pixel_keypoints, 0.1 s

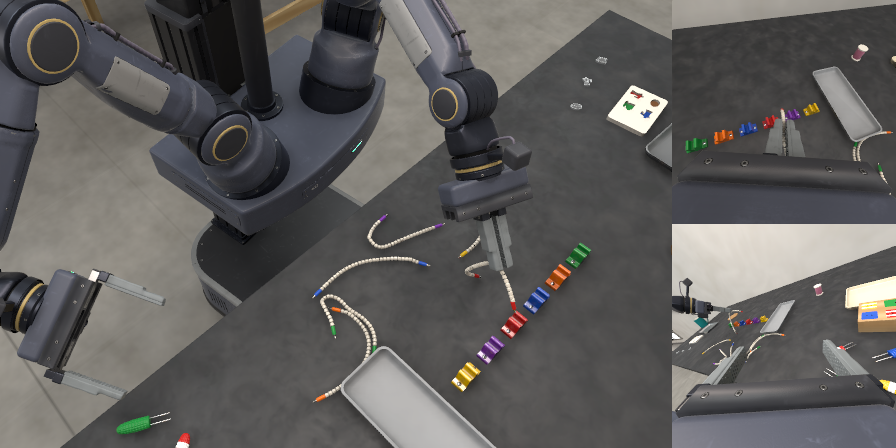R -251 151 702, 93 36 7, -34 92 -21, 110. L 225 49 768, 26 95 17, -94 30 -19, 5. Camera 793, -1 -57 -82

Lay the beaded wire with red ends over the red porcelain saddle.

R208629500321605500279754500 L651466517669590517680582517
